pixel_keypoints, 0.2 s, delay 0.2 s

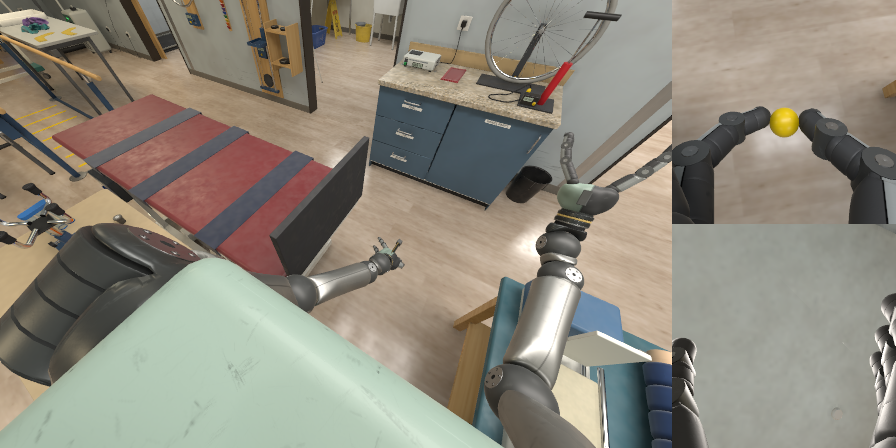R 583 -162 469, 24 -93 -28, -63 -37 68, 126, tips 0 -75 145, 23 74 147, 0 74 147, -23 74 147. L 258 144 991, 46 2 89, 71 60 -38, 19, tips 0 20 145, 23 -99 133, 0 -17 146, -23 -94 137. Base. Head 32 53. Camera 1590, 0 -59 -81

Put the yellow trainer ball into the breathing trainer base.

R744465499t500500500i500500500m500500500r500500500 L550552500559549502554545497t500499499i500500500m500502499r500496497 B368502499 E500500
